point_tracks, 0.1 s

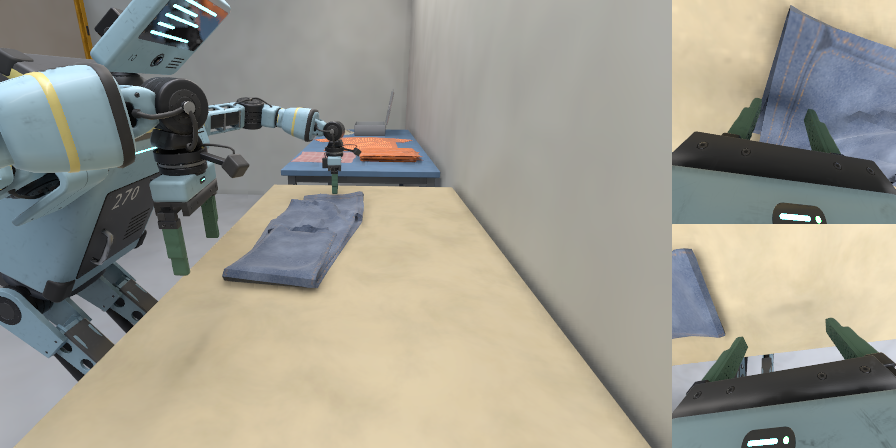R -211 35 586, 2 92 40, -6 40 -91, 110. L -4 -132 1423, 1 96 29, -1 29 -96, 61. Base. Camera 405, -1 -94 -34
0: (183.3, 169.6, 0.538)
1: (212.0, 228.4, 0.646)
2: (178.4, 267.4, 0.527)
10: (333.6, 154.9, 1.388)
11: (333.8, 189.8, 1.385)
12: (334.2, 185.3, 1.462)
base: (0.000, 0.000, 0.000)

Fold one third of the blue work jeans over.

0: (183.4, 169.7, 0.538)
1: (212.1, 228.4, 0.646)
2: (178.5, 267.5, 0.527)
10: (334.1, 156.8, 1.387)
11: (334.2, 191.7, 1.383)
12: (334.6, 187.1, 1.460)
